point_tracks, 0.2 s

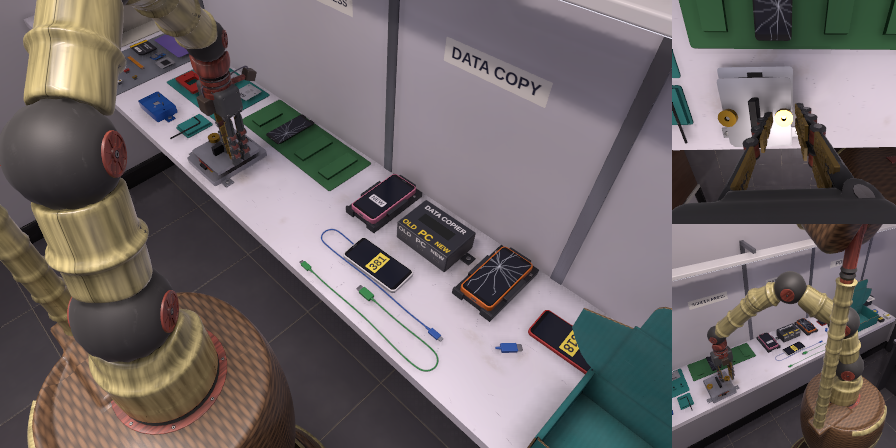R -240 -175 1182, 5 66 75, 69 52 -50, 36. Camera 1723, -5 -65 -75
0: (221.8, 106.1, 1.092)
1: (226.0, 143.3, 1.196)
2: (240.1, 154.0, 1.168)

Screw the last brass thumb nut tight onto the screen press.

0: (221.4, 105.9, 1.091)
1: (225.0, 146.5, 1.187)
2: (240.5, 150.4, 1.175)
